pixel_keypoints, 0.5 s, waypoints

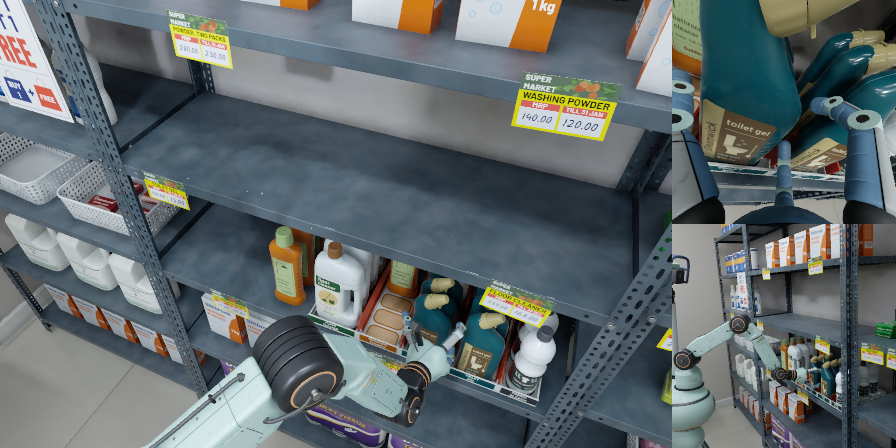R 256 256 1123, 55 -36 75, 82 39 -41, 108, tips 0 -103 135, 36 21 147, -36 21 147. Base. Camera 1071, 0 -72 -69

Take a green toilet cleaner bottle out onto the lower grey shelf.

R587707500589647495628679505t500505504i482490500m518490500 B500500500
